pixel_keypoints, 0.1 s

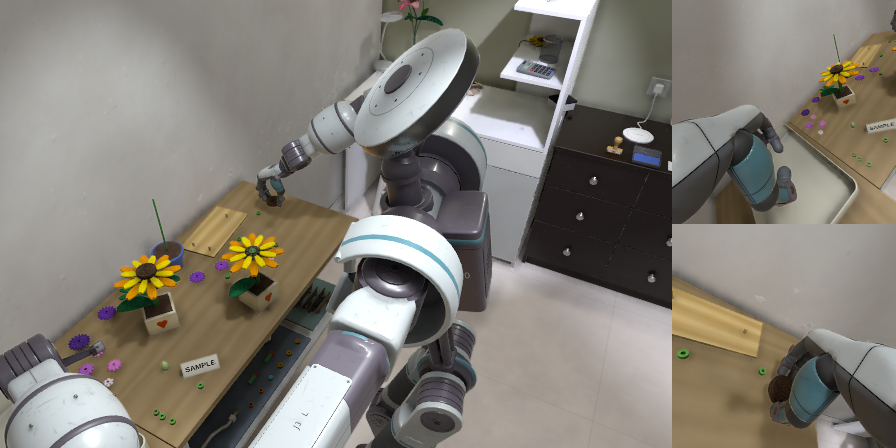R -234 -94 1979, 0 77 64, -77 -40 49, 46, tips 21 22 153, 34 88 155, 9 90 154. L -531 327 1040, 0 77 64, 67 47 -57, 14, tips 24 -34 133, 26 -82 135, 9 -54 93. Base. Camera 1271, 0 -77 -64

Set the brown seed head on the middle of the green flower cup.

R432415486439460488431452485t501510499i500494499m500494499 L205694500t500500500i500500500m500500500 B500500500
